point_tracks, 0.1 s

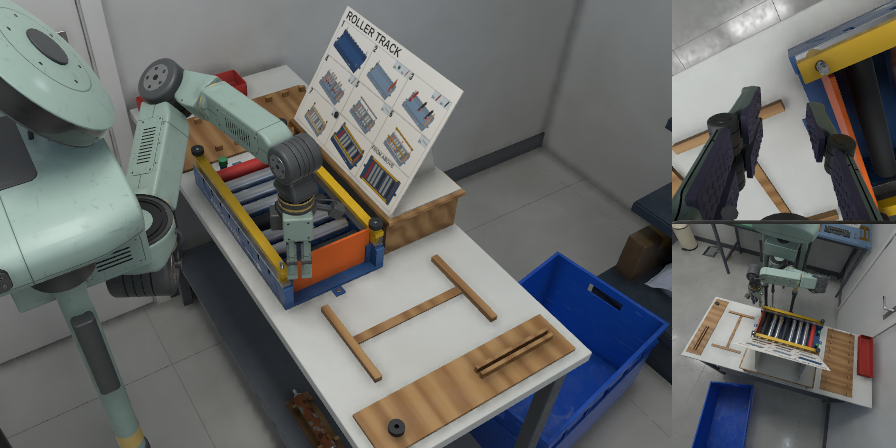R -71 71 1278, -1 73 69, -12 -69 72, 35. Base. Camera 1076, 1 -73 -68
0: (295.7, 213.9, 1.196)
1: (298.4, 271.2, 1.259)
2: (296.2, 250.2, 1.298)
base: (0.000, 0.000, 0.000)

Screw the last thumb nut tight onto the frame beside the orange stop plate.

0: (313.2, 232.9, 1.161)
1: (316.9, 291.0, 1.224)
2: (310.5, 269.4, 1.262)
